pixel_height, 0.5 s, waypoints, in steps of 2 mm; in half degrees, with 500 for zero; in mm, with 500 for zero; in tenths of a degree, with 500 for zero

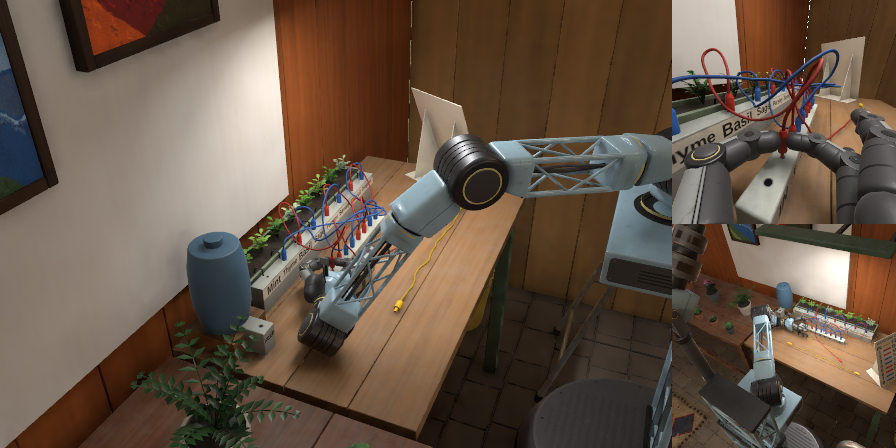R -39 888 1316, 8 -1 100, 100 1 -8, 5, tips 0 -16 157, 30 96 176, 0 12 159, -30 94 176. Base. Camera 1750, -2 51 86, 100 3 0

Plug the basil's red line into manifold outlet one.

R332262427500500500495t500512493i500501500m500480488r500500500 B500500500
